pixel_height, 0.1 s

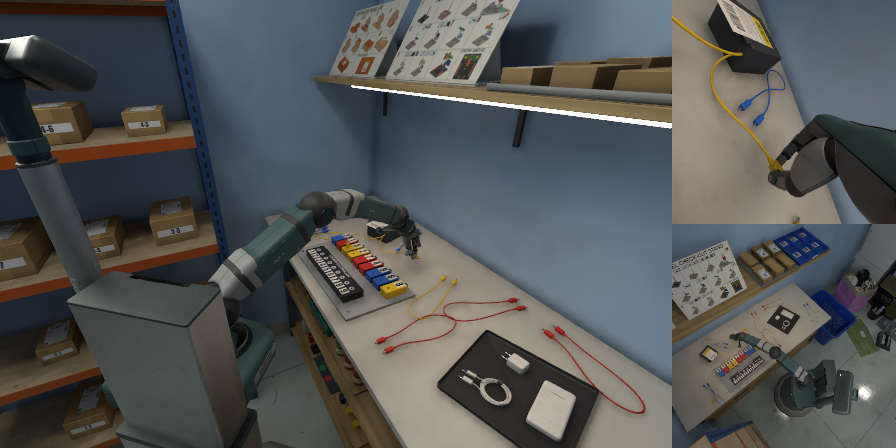R 283 683 1089, 19 98 -11, 55 -1 83, 2, tips 15 34 124, 16 58 125, 6 44 65. Base. Camera 742, -1 45 89, 100 3 0

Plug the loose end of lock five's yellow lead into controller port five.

R406245100511510504498t501507498i501494498m500500499
